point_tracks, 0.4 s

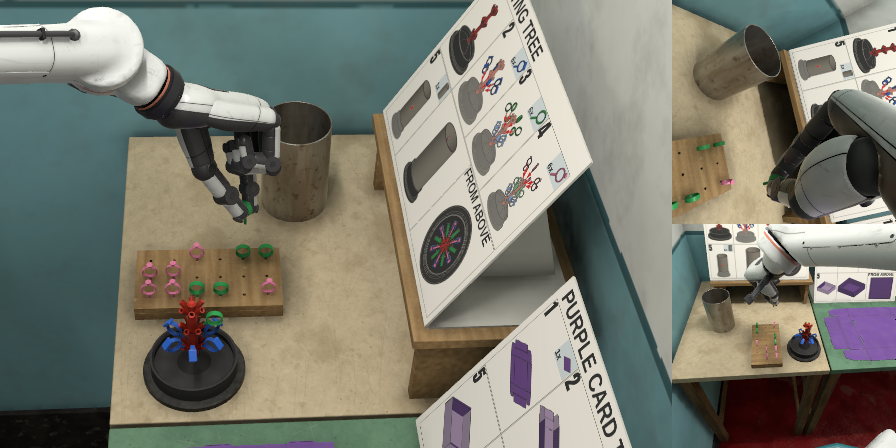R -116 -27 1421, 22 87 43, 73 -45 52, 0, tips 21 56 177, 23 74 178, 9 64 89, -15 60 80, -31 59 72. Base. Camera 1157, 6 -72 -69
0: (218.4, 115.0, 1.369)
1: (237.8, 205.0, 1.415)
2: (250.0, 198.1, 1.426)
3: (0.021, 0.056, 0.177)
4: (0.023, 0.074, 0.178)
5: (0.009, 0.064, 0.089)
6: (-0.015, 0.060, 0.080)
7: (-0.031, 0.059, 0.072)
base: (0.000, 0.000, 0.000)

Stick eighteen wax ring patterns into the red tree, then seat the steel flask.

0: (218.4, 112.4, 1.382)
1: (234.8, 206.7, 1.409)
2: (249.5, 201.9, 1.416)
3: (0.022, 0.064, 0.175)
4: (0.024, 0.066, 0.176)
6: (-0.015, 0.061, 0.080)
7: (-0.030, 0.059, 0.073)
